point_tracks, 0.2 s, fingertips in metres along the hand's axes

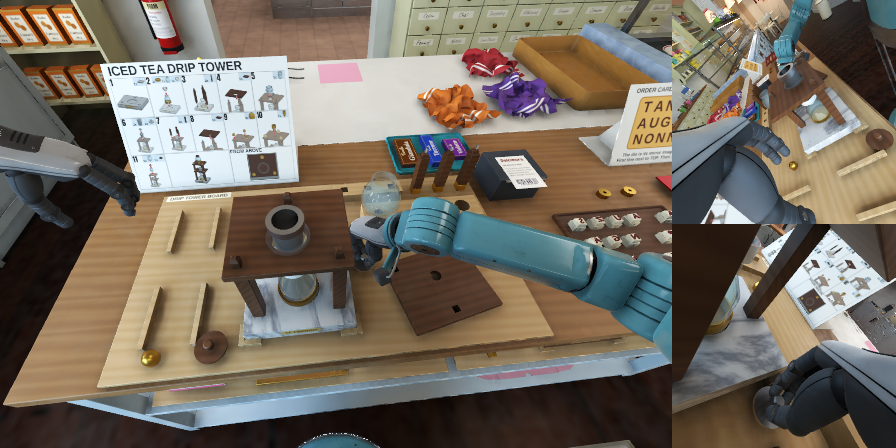R 59 68 615, 0 63 78, -59 -63 51, 7, tips 16 35 124, 24 57 125, 6 56 125. L -340 -17 422, 0 63 78, -93 28 -22, 66, tips 15 -6 124, 24 -87 125, 6 -87 125. Base. Camera 1320, 0 -63 -78
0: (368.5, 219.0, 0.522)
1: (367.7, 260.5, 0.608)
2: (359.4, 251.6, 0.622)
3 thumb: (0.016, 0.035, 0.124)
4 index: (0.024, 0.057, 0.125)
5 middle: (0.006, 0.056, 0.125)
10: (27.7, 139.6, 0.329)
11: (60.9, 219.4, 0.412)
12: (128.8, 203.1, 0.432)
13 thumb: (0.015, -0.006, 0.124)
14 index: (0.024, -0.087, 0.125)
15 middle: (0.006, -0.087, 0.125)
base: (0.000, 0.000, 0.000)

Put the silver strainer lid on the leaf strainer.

0: (368.9, 216.0, 0.516)
1: (366.9, 257.3, 0.604)
2: (360.7, 250.6, 0.614)
3 thumb: (0.017, 0.049, 0.119)
4 index: (0.023, 0.050, 0.123)
5 middle: (0.006, 0.049, 0.122)
10: (27.7, 139.6, 0.329)
11: (60.9, 219.4, 0.412)
12: (128.7, 203.1, 0.432)
13 thumb: (0.015, -0.005, 0.124)
